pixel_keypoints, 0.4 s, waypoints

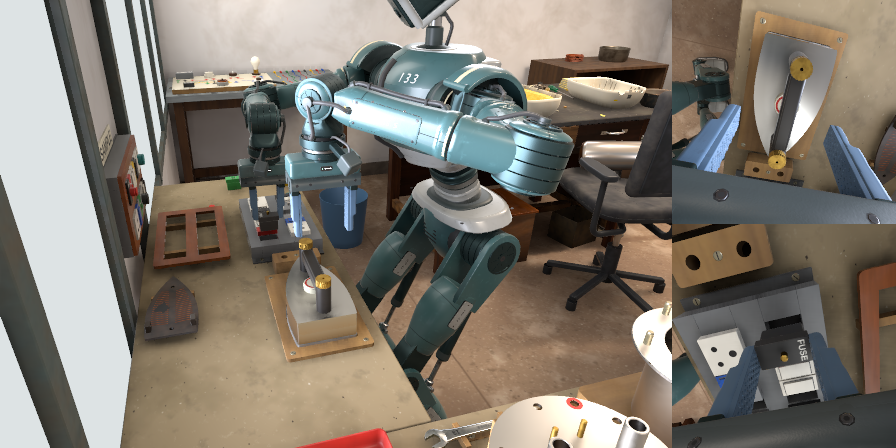R -150 -25 1089, -1 90 44, -96 11 -25, 44. L -20 2 813, 0 90 44, -96 12 -23, 75. Base. Camera 560, 0 -89 -45

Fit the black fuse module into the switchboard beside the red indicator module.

R429419509444492508419497510 L486396500 B500500500
